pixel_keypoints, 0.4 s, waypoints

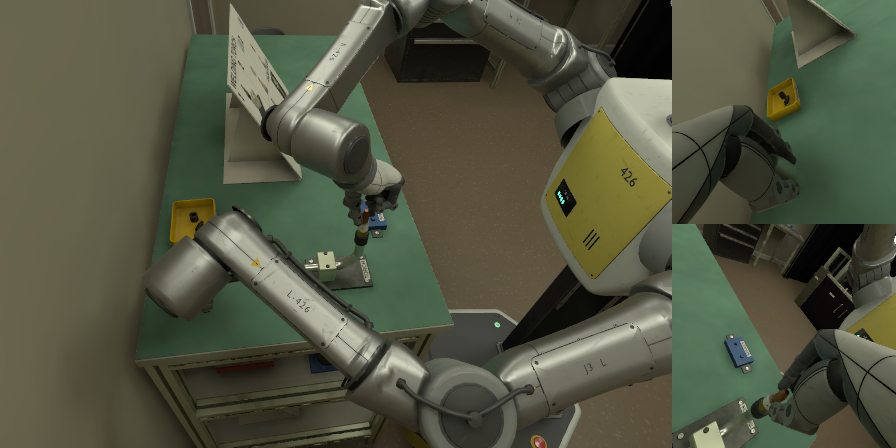R 52 -17 715, -7 68 73, 74 -45 49, 6, tips 16 34 134, 17 68 135, 7 45 76, -11 43 69. L -227 124 693, -8 67 74, 46 68 -57, 17, tips 16 -32 134, 26 -65 135, 7 -66 135, -11 -47 60. Base. Camera 688, 8 -67 -74

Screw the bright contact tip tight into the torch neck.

R539405499530492497528476503t500500500i500500500m499501503r500500501 L354541500369613506365599494t499483494i498509497m500507497r500501500 B500500500
